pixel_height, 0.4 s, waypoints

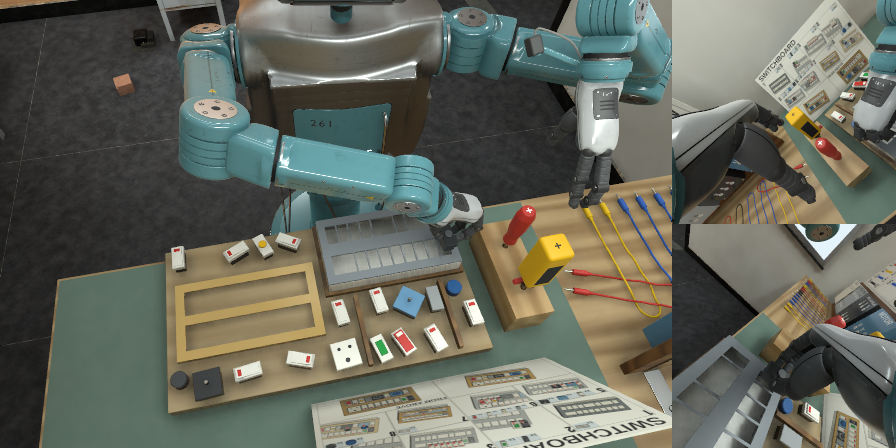R 204 744 432, 0 100 0, 98 0 20, 17, tips 15 30 124, 21 61 126, 5 62 125. L 348 575 445, 0 100 0, -9 0 100, 96, tips 15 12 123, 21 -106 124, 4 -106 125. Camera 854, 0 86 52, 100 0 0

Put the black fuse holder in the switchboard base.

R447234100502501500485t502521493i499487495m500494498 L565168279
